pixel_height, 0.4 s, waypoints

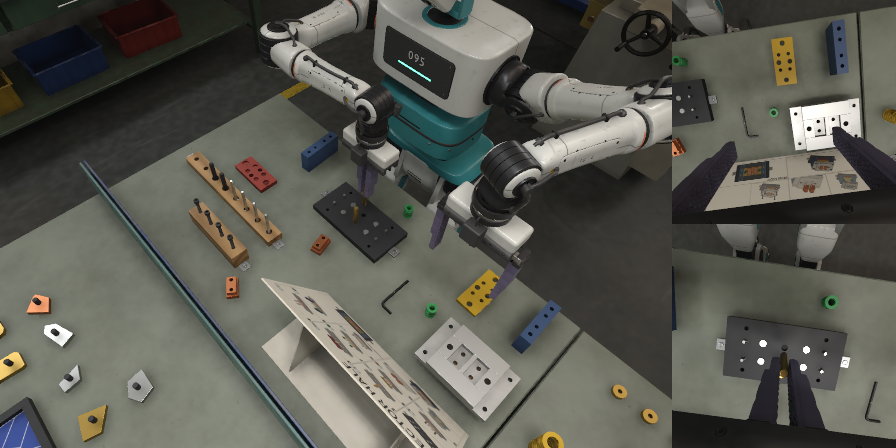R 78 858 709, -1 100 0, 67 1 -74, 11. L 239 722 419, 0 100 0, 67 0 -74, 128. Base. Camera 983, 1 82 58, 100 -1 0

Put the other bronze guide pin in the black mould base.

R364198089499499500489 L465265261 B500500500
